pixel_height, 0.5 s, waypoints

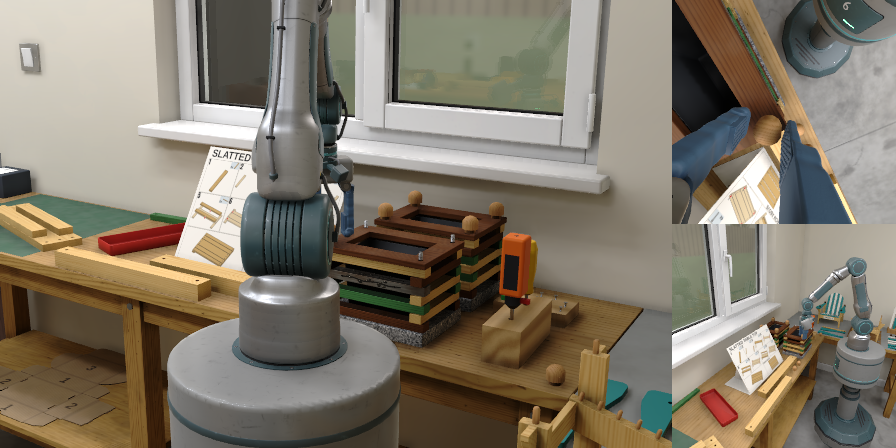R -29 460 1604, 0 100 -1, -97 0 -24, 43. Base. Camera 647, 0 27 96, 100 0 0

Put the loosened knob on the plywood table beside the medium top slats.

R323230188500630499500
